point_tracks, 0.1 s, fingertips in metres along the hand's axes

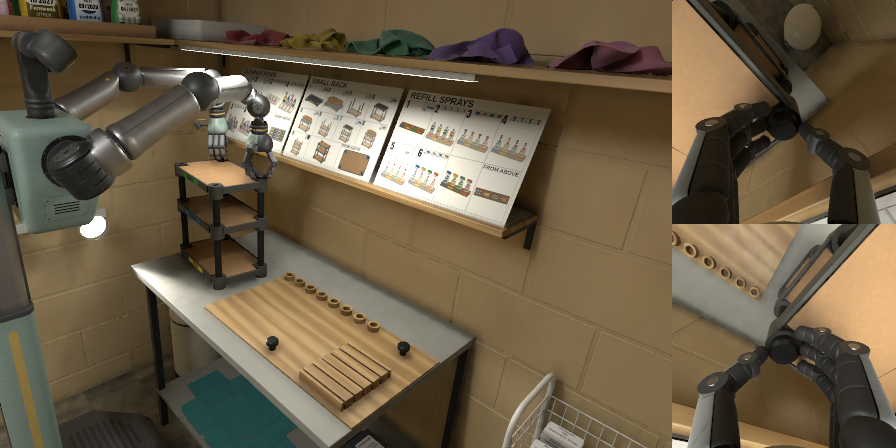R -265 -177 1582, -5 89 45, -99 -10 10, 36, tips 0 -28 145, 23 21 146, 0 26 147, -23 22 146. L -458 -280 1806, 2 92 38, 11 -38 92, 36, tips 0 26 145, 23 -25 147, 0 -27 147, -23 -23 146. Base. Camera 1619, 6 -93 -37
0: (258.6, 139.1, 1.529)
1: (267.4, 173.2, 1.580)
2: (251.9, 171.8, 1.585)
3 thumb: (0.000, -0.028, 0.145)
4 index: (0.023, 0.021, 0.146)
5 middle: (0.000, 0.026, 0.147)
6 ring: (-0.023, 0.022, 0.146)
10: (217.3, 122.9, 1.760)
11: (223.1, 151.5, 1.832)
12: (218.3, 154.8, 1.780)
13 thumb: (0.000, 0.026, 0.145)
14 index: (0.023, -0.025, 0.147)
15 middle: (0.000, -0.027, 0.147)
16 ring: (-0.023, -0.023, 0.146)
base: (0.000, 0.000, 0.000)

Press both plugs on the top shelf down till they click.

0: (258.6, 139.2, 1.529)
1: (268.8, 173.4, 1.579)
2: (250.4, 171.7, 1.585)
3 thumb: (0.000, -0.034, 0.145)
4 index: (0.023, 0.029, 0.146)
5 middle: (0.000, 0.032, 0.147)
6 ring: (-0.023, 0.029, 0.146)
10: (217.3, 123.0, 1.761)
11: (223.5, 151.2, 1.837)
12: (217.8, 155.2, 1.776)
13 thumb: (0.000, 0.033, 0.145)
14 index: (0.023, -0.031, 0.147)
15 middle: (0.000, -0.034, 0.147)
16 ring: (-0.023, -0.031, 0.146)
